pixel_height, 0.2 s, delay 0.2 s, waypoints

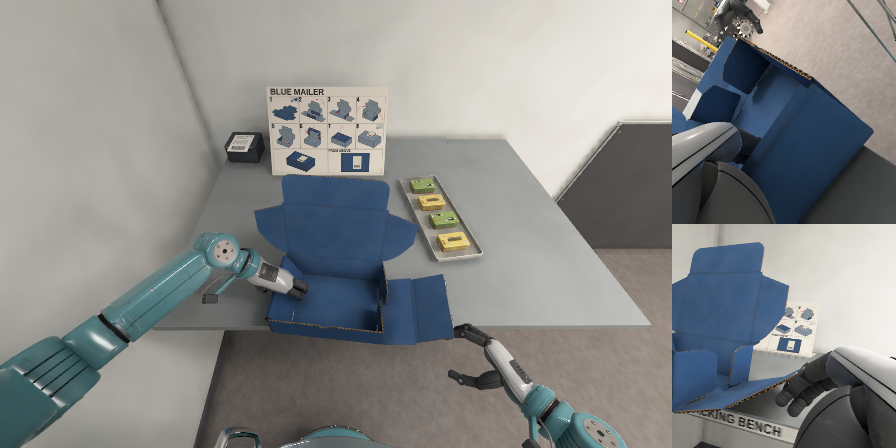R 247 612 178, -67 66 32, 2 -42 91, 57, tips 15 10 124, 21 82 125, 4 83 125. L -137 623 329, -3 98 21, -99 -6 13, 76, tips 15 -2 124, 21 -92 125, 4 -92 125. Base. Head 0 48. Camera 645, 0 74 67, 100 0 0

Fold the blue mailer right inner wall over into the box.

R450337066517473483501t500500500i499502500m500500500 L281294007500499505503t500500500i501491499m500503501 B500500500
